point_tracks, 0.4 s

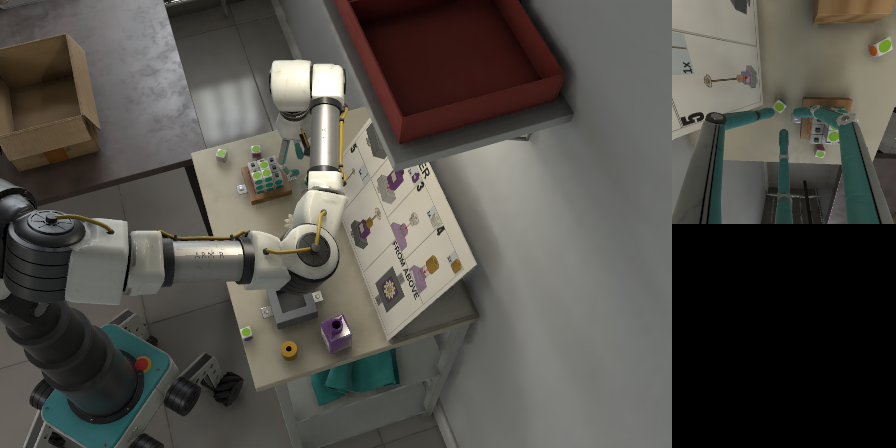R -72 -133 1572, 4 45 89, -98 -16 12, 33, tips 0 -23 199, 20 11 200, -20 11 200. Camera 1389, -1 -49 -87
0: (297.7, 132.7, 1.464)
1: (314.1, 164.8, 1.568)
2: (290.8, 161.3, 1.575)
3: (0.000, -0.023, 0.199)
4: (0.020, 0.011, 0.200)
5: (-0.020, 0.011, 0.200)

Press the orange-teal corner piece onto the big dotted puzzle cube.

0: (305.2, 139.8, 1.500)
1: (319.0, 174.5, 1.600)
2: (296.2, 167.5, 1.609)
3: (0.000, -0.024, 0.200)
4: (0.021, 0.012, 0.200)
5: (-0.021, 0.012, 0.200)
